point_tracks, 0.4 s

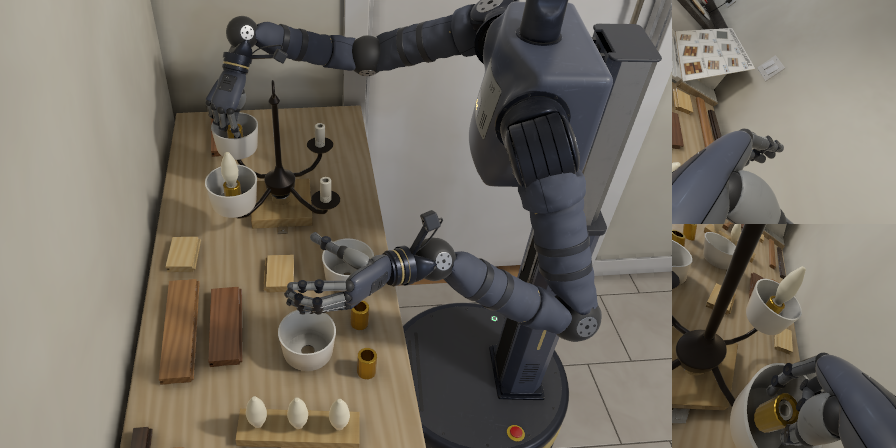R -234 -215 1522, -1 72 69, -36 64 -67, 11, tips -4 29 125, 34 65 126, 7 45 69, -10 41 63, -21 41 57. L -47 62 1040, -95 -28 10, 27 -66 70, 96, tips 15 12 123, 21 -106 124, 4 -106 125, -13 -107 122, -28 -104 102. Base. Camera 1894, 0 -72 -69
0: (228.9, 85.8, 1.439)
1: (237.5, 126.9, 1.532)
2: (231.3, 134.2, 1.512)
3: (-0.004, 0.029, 0.125)
4: (0.034, 0.065, 0.126)
5: (0.007, 0.045, 0.069)
6: (-0.010, 0.041, 0.063)
7: (-0.021, 0.041, 0.057)
10: (377.7, 284.5, 1.027)
11: (316.0, 237.6, 1.081)
12: (293.7, 288.9, 0.999)
13: (0.015, 0.012, 0.123)
14: (0.021, -0.106, 0.124)
15: (0.004, -0.106, 0.125)
16: (-0.013, -0.107, 0.122)
17: (-0.028, -0.104, 0.102)
base: (0.000, 0.000, 0.000)

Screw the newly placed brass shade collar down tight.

0: (228.9, 85.7, 1.439)
1: (236.4, 128.1, 1.529)
2: (232.4, 132.8, 1.515)
3: (0.014, 0.043, 0.124)
4: (0.024, 0.048, 0.121)
5: (0.007, 0.045, 0.068)
6: (-0.010, 0.041, 0.062)
